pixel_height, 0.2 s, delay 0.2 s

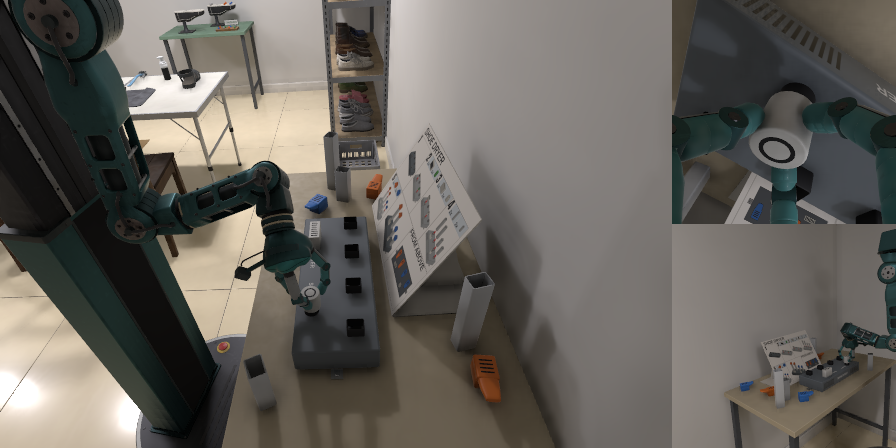R -88 581 500, 26 96 -14, 2 14 99, 32, tips 0 -23 151, 20 11 151, -23 13 151. Base. Camera 689, -3 62 78, 100 6 0

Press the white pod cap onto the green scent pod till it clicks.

R308299094500500500484t500533480i462478468m542475466 B500500500
